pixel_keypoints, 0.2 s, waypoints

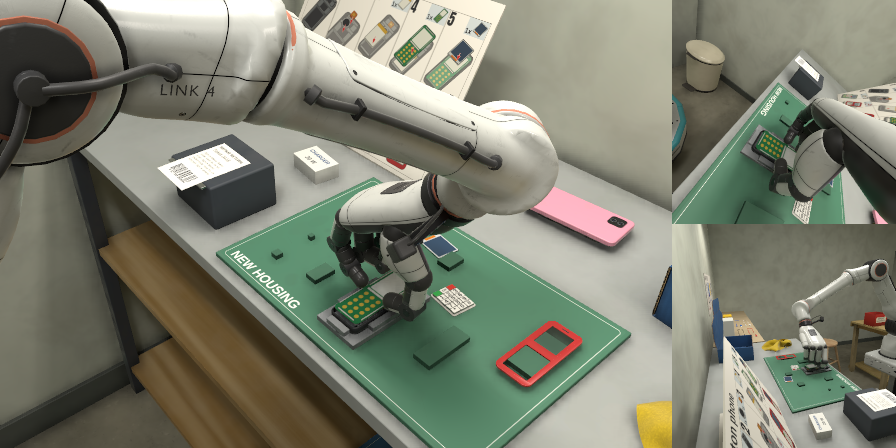R 51 90 841, 1 79 62, -66 -46 60, 17, tips 24 39 154, 24 93 156, 9 62 97, -14 58 86, -30 57 78. Camera 602, -1 -80 -60

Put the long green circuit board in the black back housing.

R542493502544614506533601495t500503499i501497499m500500500r500500500l500500500
